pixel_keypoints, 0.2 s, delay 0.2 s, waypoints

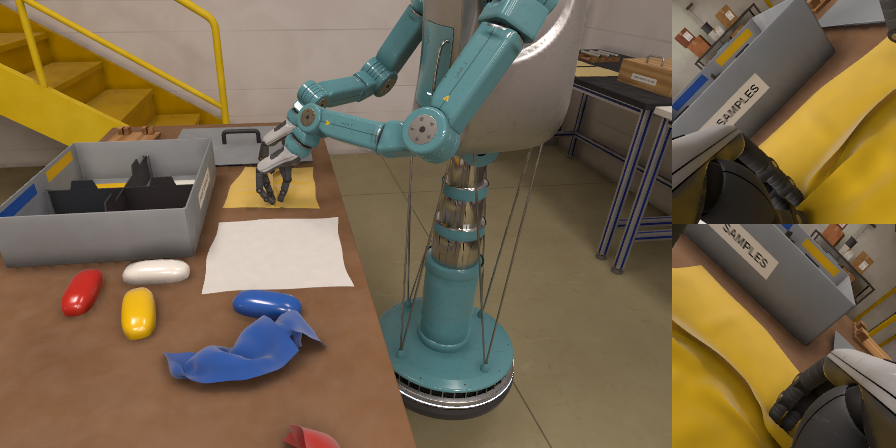R -165 -157 1323, -1 88 47, -100 3 -9, 32, tips 15 17 124, 21 62 125, 4 64 125. L -151 -66 1155, -1 88 48, 100 -2 6, 4, tips 15 -34 125, 21 -53 126, 4 -53 126. Base. Camera 510, 0 -88 -48

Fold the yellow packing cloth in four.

R439356502447417501435418502t500509500i500492500m500491500 L436393501442462501436462501t501482495i499514495m500507498 B500500500
